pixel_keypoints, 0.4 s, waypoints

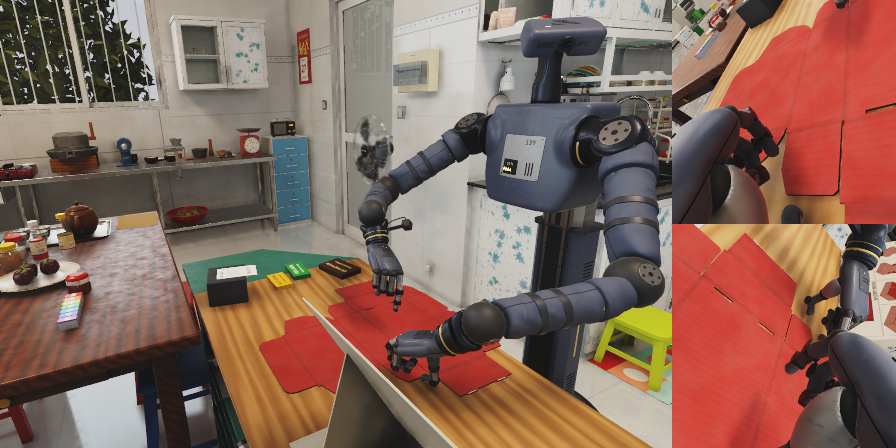R 127 186 1034, -10 97 22, 37 24 -90, 53, tips 15 0 125, 15 93 125, 6 44 74, -10 40 66, -22 39 60. L 150 309 848, -14 91 39, 81 33 -48, 30, tips 16 -16 107, 16 -78 108, 6 -44 74, -10 -40 66, -22 -39 60. Base. Camera 1299, -3 -96 -29

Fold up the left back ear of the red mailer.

R557536506550593512562610520i500500500m500500500r500500500l500500500 L584652500582731502562715498t500500500i500501500m500500500r499500499l501500500 B500500500
